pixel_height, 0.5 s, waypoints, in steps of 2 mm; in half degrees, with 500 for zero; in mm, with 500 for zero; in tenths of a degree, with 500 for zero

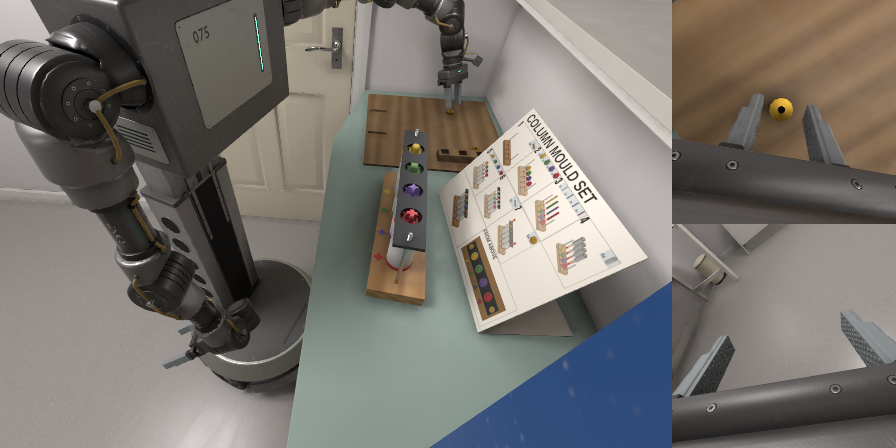R -417 900 352, -90 37 -25, -10 39 92, 110. L 440 574 1121, 22 94 -27, -77 0 -63, 42. Base. Camera 1487, 2 74 67, 100 -2 0

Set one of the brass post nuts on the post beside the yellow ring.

R176345294 L450109443501500500500 B500500500
